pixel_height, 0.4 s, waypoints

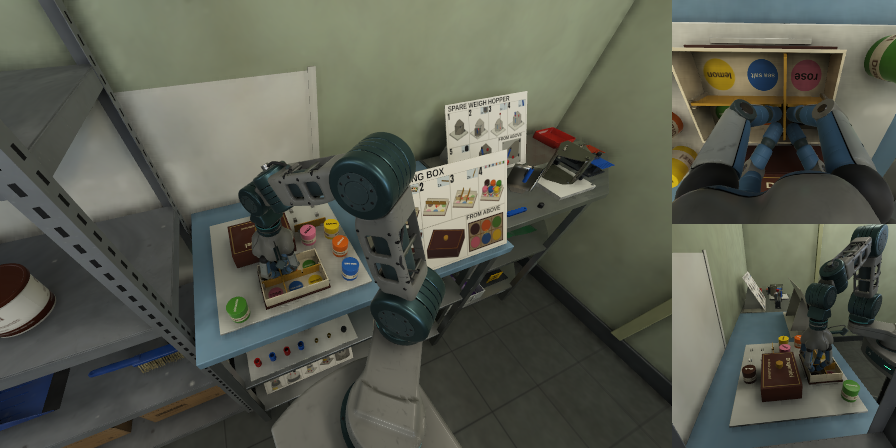R -156 628 443, 1 100 -1, -92 1 38, 16, tips 0 -17 157, 18 0 157, 0 18 157, -16 0 157. Base. Camera 672, 0 71 70, 100 -1 0

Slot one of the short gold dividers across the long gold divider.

R281257077500500500545t500478500i522500500m500524499r477500500 B500500500
